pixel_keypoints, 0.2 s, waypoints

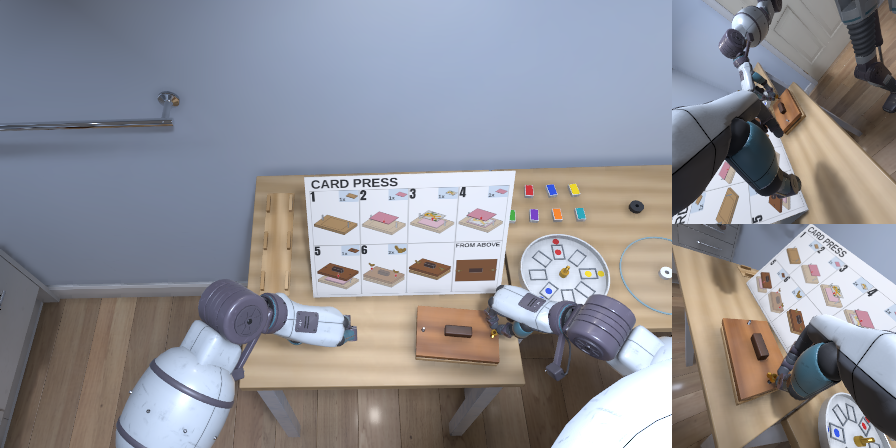R 335 208 1150, -3 46 89, -67 -66 33, 0, tips 22 50 152, 25 68 154, 9 56 78. L -21 197 1060, 10 17 98, -99 -6 11, 48, tips 21 -11 153, 22 -105 155, 9 -54 93. Base. Camera 1991, -4 -50 -87

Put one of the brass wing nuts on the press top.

R679620502666656501656642503t502512496i501489495m500500500 L479656500t500501500i500500500m500500499 B500500500
